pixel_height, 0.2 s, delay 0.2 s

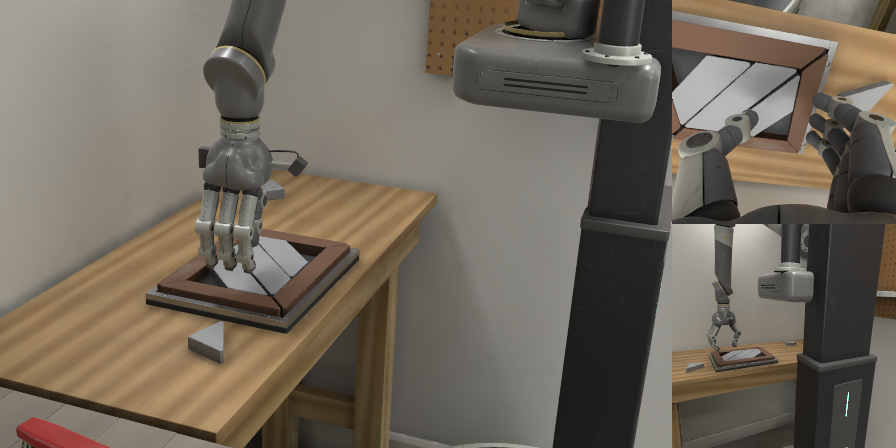R -132 540 1327, 0 100 0, -26 0 -96, 70, tips 0 -48 176, 30 45 178, 0 45 178, -30 46 178. Camera 639, 1 35 94, 100 -3 0

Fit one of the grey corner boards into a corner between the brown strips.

R228258099499420500501t500499500i500500500m500500500r500500500
